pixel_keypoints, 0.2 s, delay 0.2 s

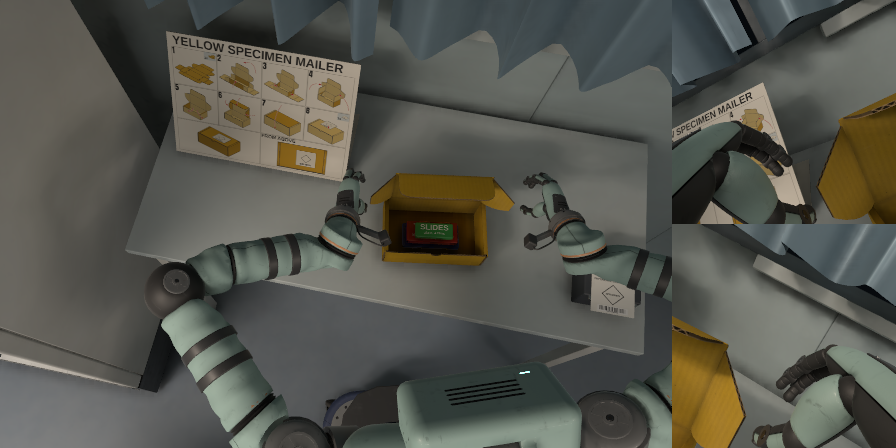R 391 -56 1183, -30 -5 95, 19 -98 1, 38, tips 13 15 105, 18 68 105, 4 64 105. L 53 -63 1184, 32 -3 95, 16 99 -2, 40, tips 12 -13 104, 18 -66 105, 3 -66 105. Base. Camera 2070, 0 -35 -94

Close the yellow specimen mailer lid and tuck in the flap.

R732465499693475505699424493t500494500i500504500m500507500 L503457499519469505516418493t500505500i500496500m500495500 B500500500
